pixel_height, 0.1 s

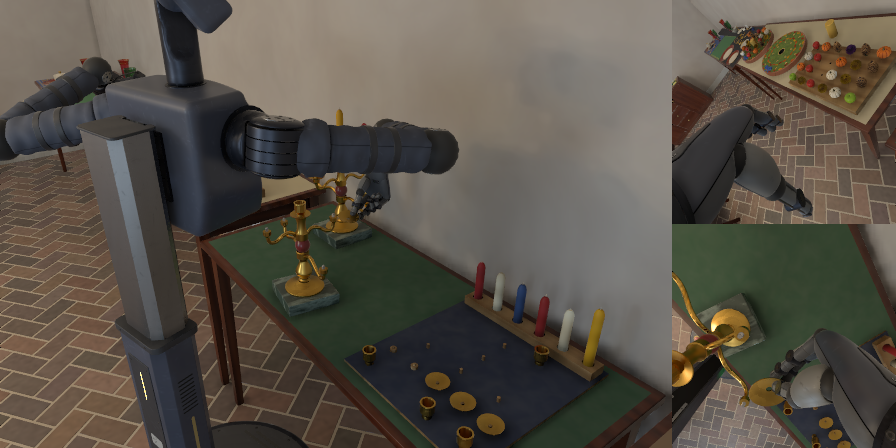R 35 619 1287, -54 57 -62, 32 82 48, 0, tips 15 40 124, 24 50 125, 7 52 125, -10 42 56, -22 42 51. L -642 465 1567, 0 100 0, 19 0 -98, 96, tips 15 12 123, 21 -106 124, 4 -106 125, -13 -107 122, -28 -104 102. Camera 889, -1 45 89, 100 3 0

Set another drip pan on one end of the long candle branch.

R341198287495519504501t501512496i497492497m499494497r500500500l500500500 L123130423500500500500
